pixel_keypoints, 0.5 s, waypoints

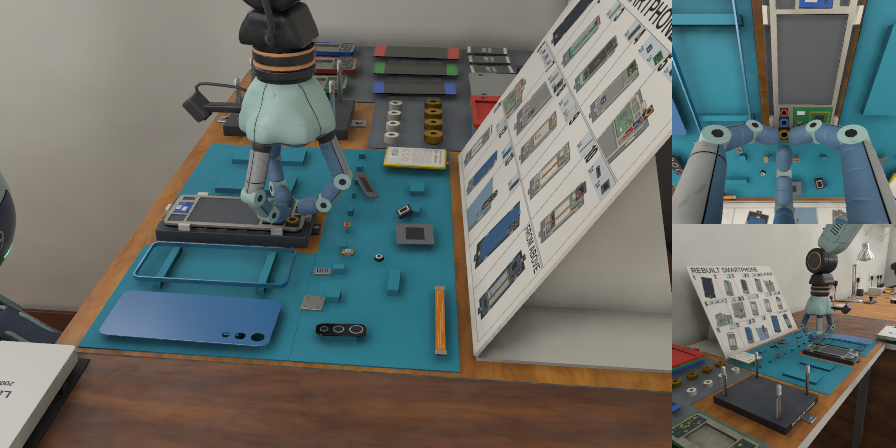R -48 -12 801, 1 88 48, 59 -39 71, 13, tips 0 -14 132, 12 7 132, -13 8 132. Base. Camera 399, 0 -88 -47

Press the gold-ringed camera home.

R451329503450495509462484498t500508500i493496500m507496500 B500500500
